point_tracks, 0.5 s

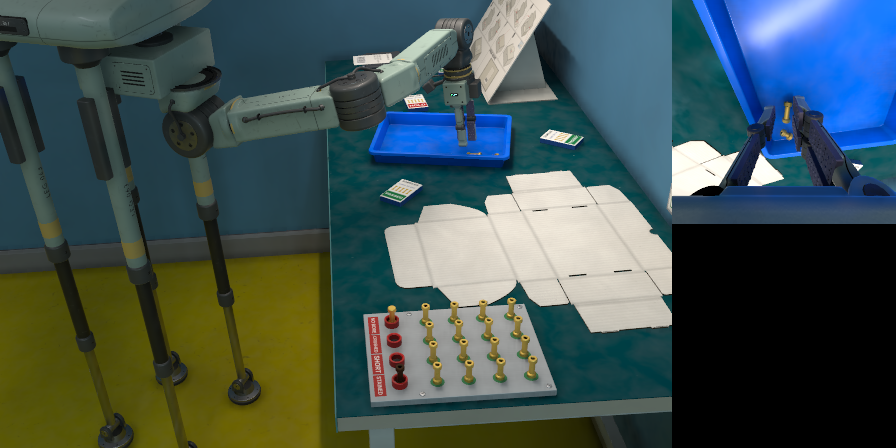R 303 -207 1773, 18 86 48, 40 -51 76, 22. Base. Camera 839, -7 -85 -53
0: (458.5, 86.9, 1.716)
1: (461.2, 138.8, 1.757)
2: (466.0, 131.4, 1.789)
base: (0.000, 0.000, 0.000)

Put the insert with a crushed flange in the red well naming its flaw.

0: (463.7, 89.4, 1.722)
1: (461.4, 140.9, 1.768)
2: (467.4, 133.7, 1.799)
